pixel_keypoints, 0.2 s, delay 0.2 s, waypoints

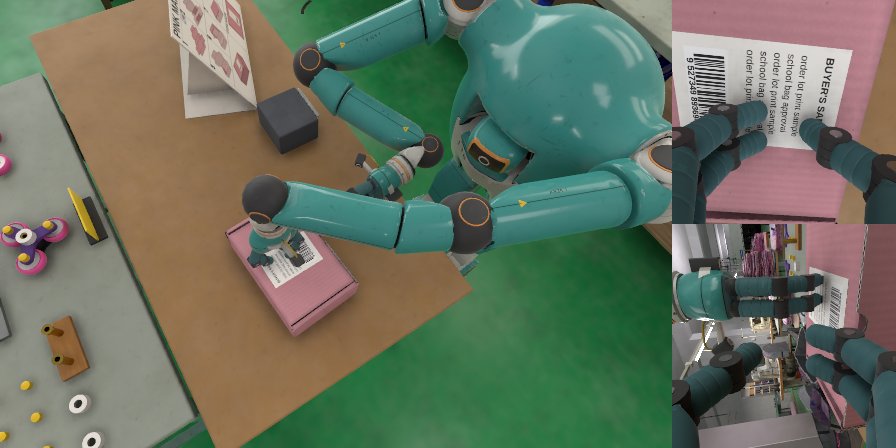R 1 -14 812, -79 59 -15, 7 33 94, 29, tips 0 -24 145, 12 23 147, -12 23 147. L -119 61 825, -6 42 90, -79 53 -30, 21, tips 0 19 145, 12 -19 146, -12 -19 146. Base. Camera 1678, 5 -41 -91

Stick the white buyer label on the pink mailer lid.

R545436501498482506499494499t500500500i500499500m500499500 L438495468433543472453523474t500501500i500500500m500499500 B500499500
